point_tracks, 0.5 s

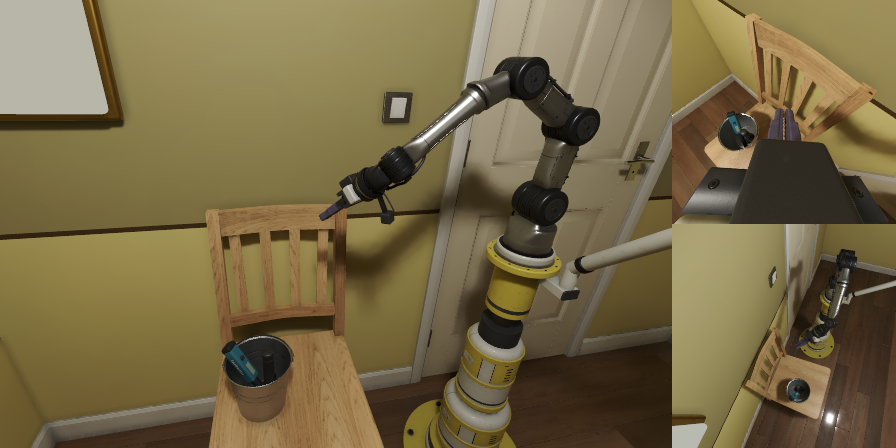R -24 -22 842, -60 40 69, 63 -29 72, 2. Camera 1320, 3 -90 -44
0: (356.7, 191.7, 0.758)
1: (322.1, 215.4, 0.834)
2: (328.0, 212.9, 0.849)

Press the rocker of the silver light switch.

0: (383.9, 145.2, 0.768)
1: (351.5, 172.4, 0.855)
2: (357.2, 171.1, 0.867)
